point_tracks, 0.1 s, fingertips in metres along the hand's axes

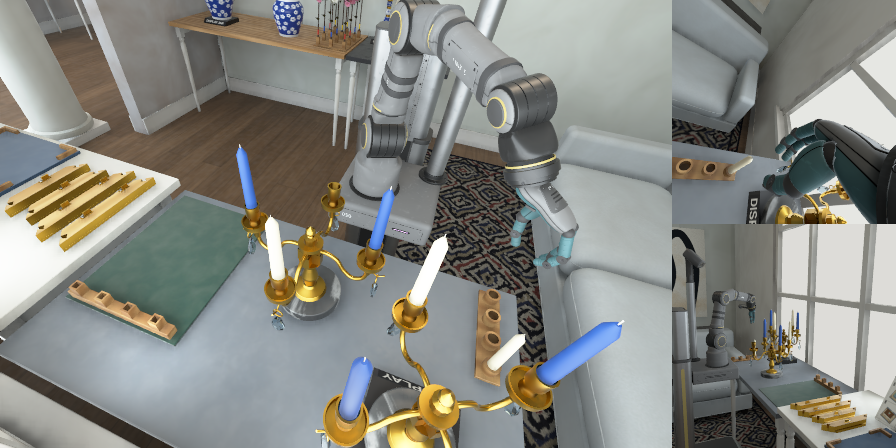R 298 39 484, -7 71 70, 58 59 -55, 29, tips 13 18 104, 20 61 105, 6 60 105. Base. Camera 656, 7 -71 -70
0: (575.0, 186.1, 0.400)
1: (514.0, 238.2, 0.497)
2: (543.7, 258.7, 0.470)
3 thumb: (0.013, 0.018, 0.104)
4 index: (0.020, 0.061, 0.105)
5 middle: (0.006, 0.060, 0.105)
base: (0.000, 0.000, 0.000)

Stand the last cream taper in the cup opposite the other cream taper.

0: (578.5, 222.7, 0.413)
1: (516.9, 268.1, 0.508)
2: (548.8, 286.2, 0.486)
4 index: (0.020, 0.062, 0.105)
